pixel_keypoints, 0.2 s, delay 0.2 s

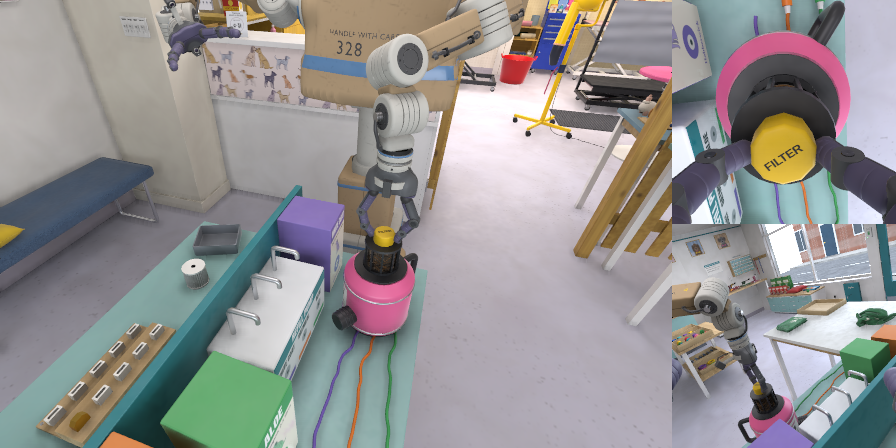R -274 -364 714, 56 56 -61, -79 57 -21, 126, tips 0 -74 146, 0 74 147. L 96 18 673, -2 81 59, 93 23 -29, 36, tips 0 26 146, 0 -26 146. Camera 657, 2 -80 -60

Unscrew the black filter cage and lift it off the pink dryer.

R352220500398215500338263500 L554432500556507525539516478t500483495i500524492
